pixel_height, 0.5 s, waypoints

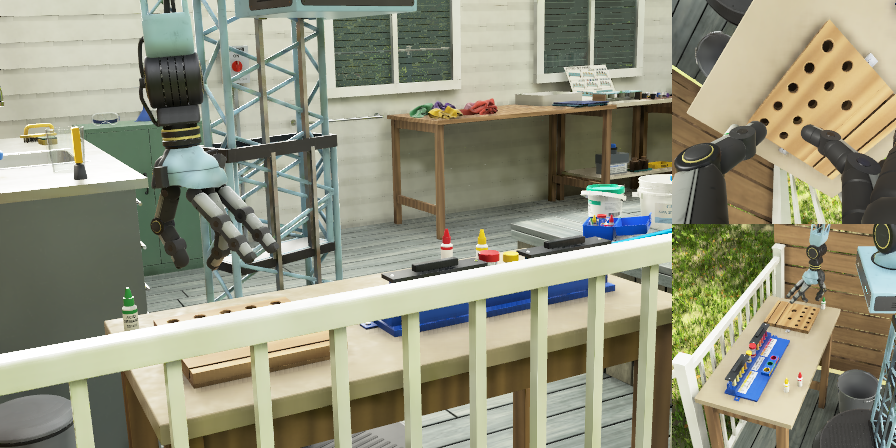R -237 305 1220, 5 100 -2, 87 -5 -49, 41, tips 0 -33 176, 30 125 157, 0 31 178, -30 124 157. Camera 432, -1 21 98, 100 5 0

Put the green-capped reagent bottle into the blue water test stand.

R121271106499500499500t500500500i500500500m500500500r500500500
